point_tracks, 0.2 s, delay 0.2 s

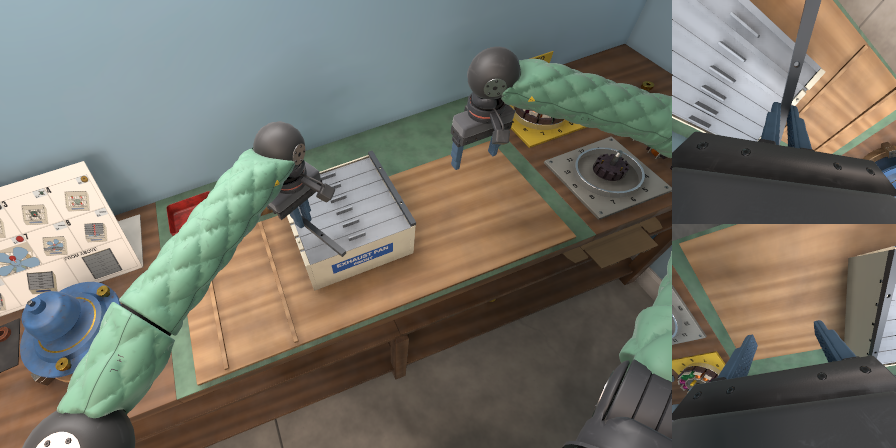R 305 -149 887, 12 57 81, -93 35 -11, 80. L -71 -11 861, 12 57 81, -71 62 -33, 11. Base. Camera 879, -11 -58 -81
0: (483.4, 111.9, 0.790)
1: (493.9, 147.8, 0.892)
2: (453.0, 162.8, 0.882)
10: (289.5, 180.7, 0.764)
11: (296.2, 222.4, 0.855)
12: (307.0, 213.4, 0.866)
base: (0.000, 0.000, 0.000)

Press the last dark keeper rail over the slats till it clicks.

0: (483.4, 112.0, 0.789)
1: (494.0, 147.9, 0.892)
2: (453.0, 162.9, 0.882)
10: (265.4, 173.7, 0.796)
11: (275.1, 211.7, 0.893)
12: (283.7, 208.5, 0.895)
